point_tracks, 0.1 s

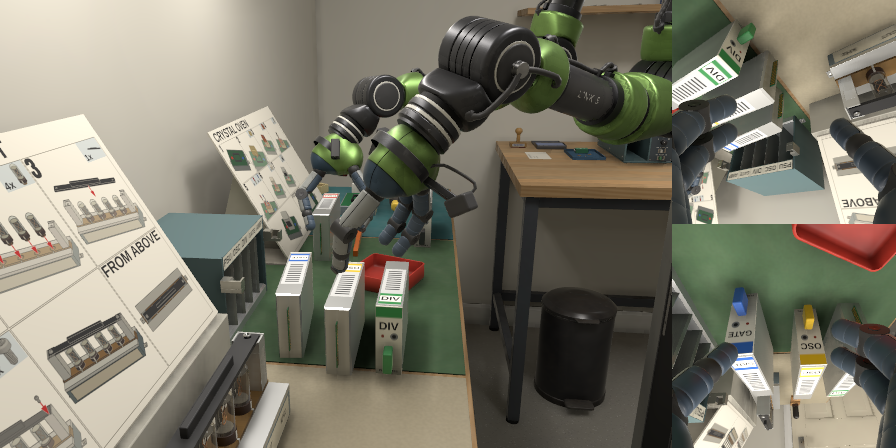R 0 -3 978, -1 98 -18, 100 0 -7, 70, tips 0 -44 145, 12 43 146, -12 43 146. L 37 28 646, -27 77 57, -71 23 -66, 69, tips 0 44 146, 12 -43 147, -12 -43 147. Base. Camera 1286, -2 -95 -31
0: (336.0, 152.7, 0.999)
1: (308.9, 221.0, 0.981)
2: (361.6, 221.0, 0.975)
3: (0.000, -0.044, 0.145)
4: (0.012, 0.043, 0.146)
5: (-0.012, 0.043, 0.146)
10: (405.1, 158.4, 0.577)
11: (340.1, 259.3, 0.617)
12: (394.1, 238.2, 0.675)
13: (0.000, 0.044, 0.146)
14: (0.012, -0.043, 0.147)
15: (-0.012, -0.043, 0.147)
base: (0.000, 0.000, 0.000)

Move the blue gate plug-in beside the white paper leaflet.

0: (337.0, 152.2, 1.000)
1: (309.6, 220.3, 0.982)
2: (362.7, 220.3, 0.976)
3: (0.000, -0.045, 0.145)
10: (406.7, 156.8, 0.578)
11: (341.5, 257.6, 0.617)
12: (395.5, 236.9, 0.676)
base: (0.017, 0.029, 0.011)
